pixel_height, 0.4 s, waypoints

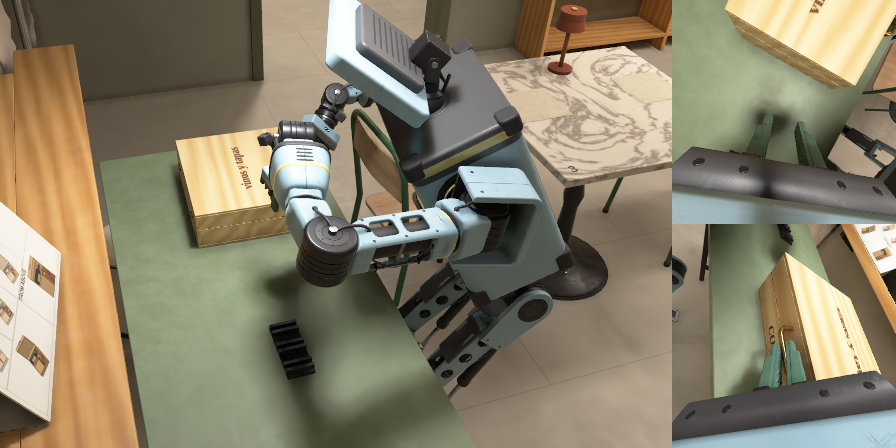R -42 1106 1648, -35 52 -78, -64 -74 -21, 8. L -83 990 1315, -15 96 23, 85 0 53, 32. Base. Camera 1192, 2 62 78, 100 -3 0

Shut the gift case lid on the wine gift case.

R305163082500500499499 L282202202 B500500500
